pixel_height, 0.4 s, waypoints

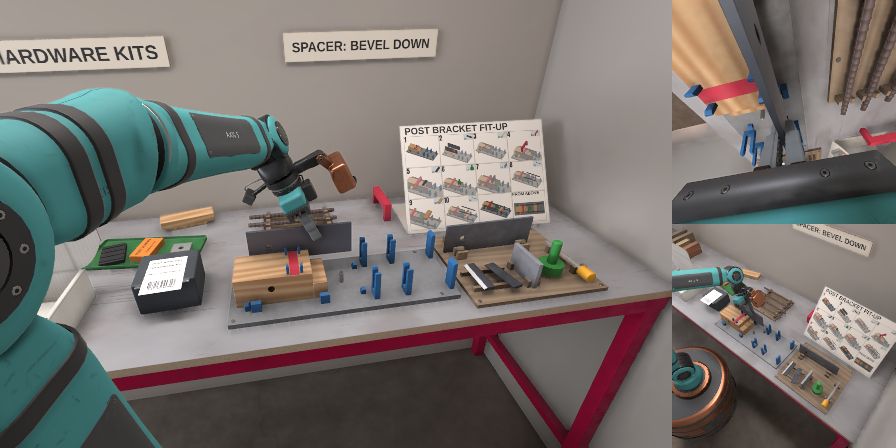R -54 405 690, 40 91 7, -17 0 99, 6. Camera 510, -1 49 87, 100 2 0

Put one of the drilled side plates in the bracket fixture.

R314246069500499501494
